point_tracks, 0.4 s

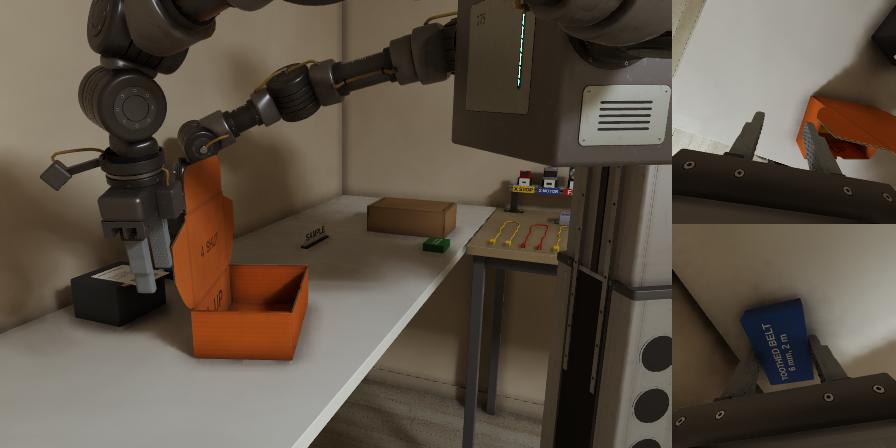R -348 95 1207, -13 98 11, 86 17 -48, 58. L -224 57 659, 1 90 45, 5 -45 89, 48. Base. Camera 1191, 0 -97 -23
0: (186.7, 212.7, 1.194)
1: (169.1, 261.5, 1.226)
2: (193.8, 268.6, 1.188)
10: (136.2, 178.2, 0.605)
11: (162.8, 255.1, 0.689)
12: (143.2, 284.0, 0.628)
base: (0.000, 0.000, 0.000)

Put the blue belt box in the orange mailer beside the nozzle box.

0: (187.0, 196.2, 1.182)
1: (169.7, 246.1, 1.214)
2: (193.7, 252.5, 1.178)
10: (136.0, 178.4, 0.605)
11: (162.6, 255.3, 0.689)
12: (143.1, 284.2, 0.628)
